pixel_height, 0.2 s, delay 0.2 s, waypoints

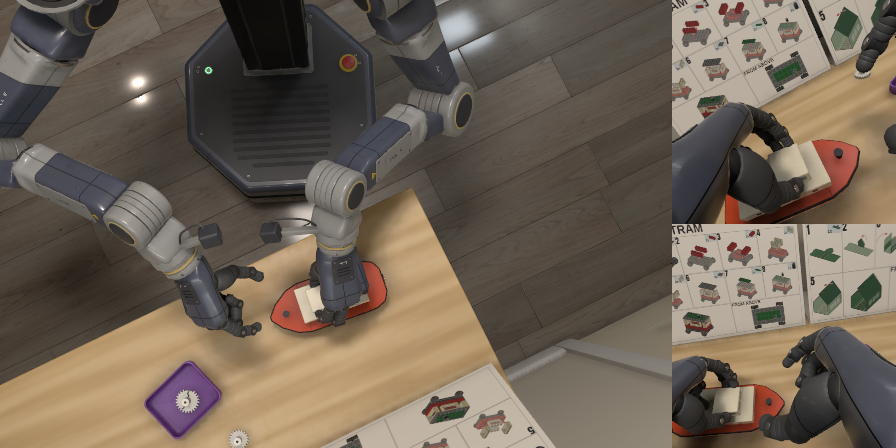R -124 1042 -25, 62 78 -2, -3 -1 -100, 40, tips 15 9 124, 15 84 126, 6 43 74, -10 40 66, -22 40 59. L -27 1123 -19, -25 94 -22, -33 13 93, 34, tips 15 -23 124, 24 -71 125, 7 -71 126, -10 -43 56, -22 -42 50. Camera 1212, 0 100 9, 100 0 0

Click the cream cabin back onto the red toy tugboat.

R254301170500499501499t500500500i500500500m500500500r500500500l500500500 L321296087501500501485t503468489i498517496m499515495r500500500l501500500
